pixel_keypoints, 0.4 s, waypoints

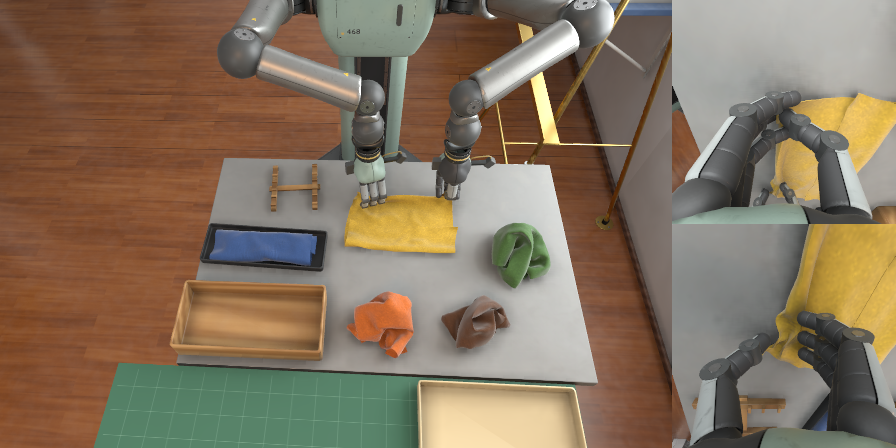R 86 -79 1317, 6 61 79, 26 75 -60, 29, tips 0 -24 145, 23 23 146, 0 23 146, -23 23 146. L 291 -80 1293, 4 56 83, -5 83 -56, 0, tips 0 4 143, 23 8 143, 0 -11 150, -23 3 143. Base. Camera 1870, -4 -54 -84

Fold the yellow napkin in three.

R531409504529445506535467502t500500500i500500500m500500500r500500500 L617407500t500488494i500499500m500517493r500501500
